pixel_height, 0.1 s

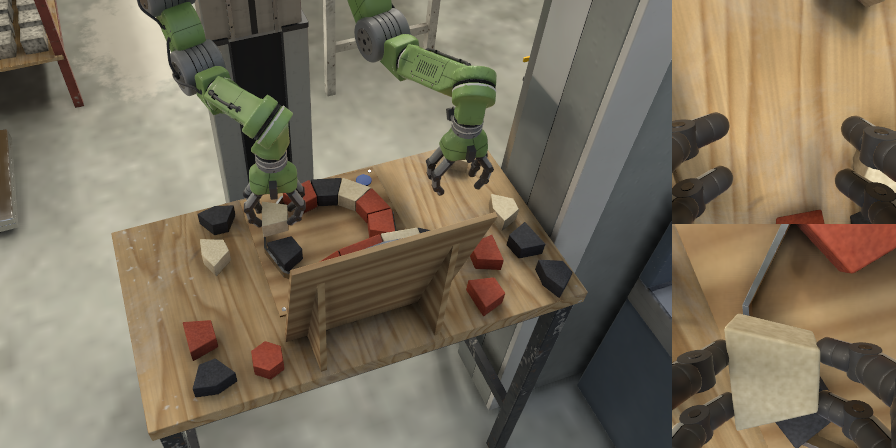R -124 1077 919, 0 100 0, 100 0 8, 47, tips 18 -37 146, 18 26 146, -18 26 146, -18 -37 146. L 255 1076 1010, 0 100 0, 98 0 20, 66, tips 18 41 146, 18 -41 146, -18 -40 146, -18 41 146. Base. Camera 1161, 0 77 64, 100 0 0

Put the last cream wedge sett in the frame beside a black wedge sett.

R277213085500500500485t500521495i500472489m500472489r500530492 L456180085500500500501t500500500i500499500m500500500r500500500
